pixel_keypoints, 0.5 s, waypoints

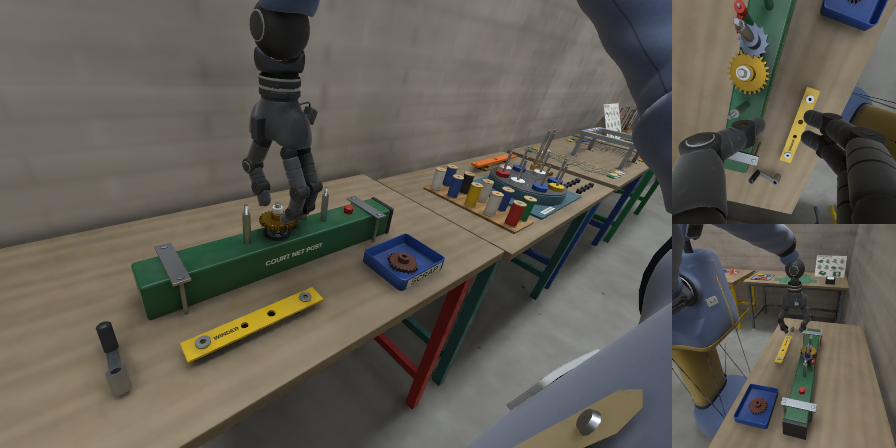R -101 -36 560, -11 85 52, 78 39 -48, 49, tips 0 -36 176, 15 35 178, -15 35 178. Camera 472, 11 -85 -51

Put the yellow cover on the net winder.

R422459406411541426436576401t500500500i500500500m500500500
